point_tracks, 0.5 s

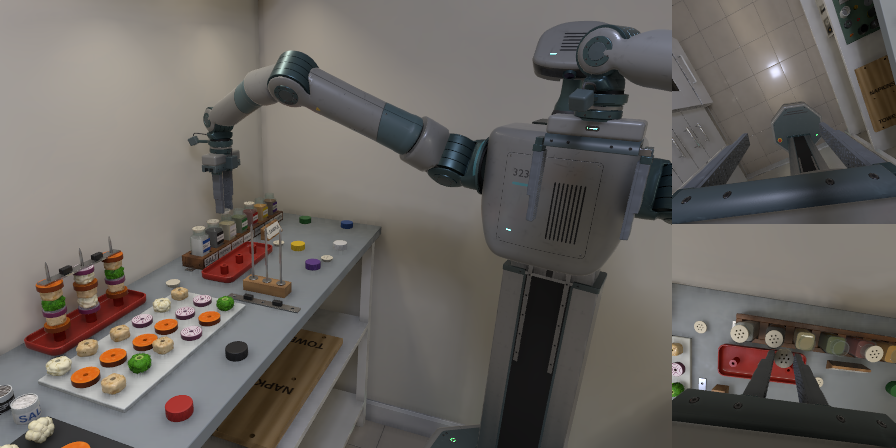R -334 -50 1398, -2 95 32, 35 -29 89, 35. L 390 -4 758, -2 94 33, -80 -21 56, 128. Base. Camera 563, 2 -95 -32
0: (221.0, 166.9, 1.359)
1: (218.2, 208.8, 1.373)
2: (228.4, 204.0, 1.422)
10: (590.1, 146.7, 0.718)
11: (528.3, 211.5, 0.799)
12: (627.9, 230.6, 0.716)
base: (0.000, 0.000, 0.000)

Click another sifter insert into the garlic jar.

0: (222.8, 168.3, 1.413)
1: (220.2, 208.4, 1.429)
2: (229.3, 204.1, 1.474)
10: (590.3, 146.8, 0.718)
11: (528.4, 211.6, 0.799)
12: (628.1, 230.7, 0.716)
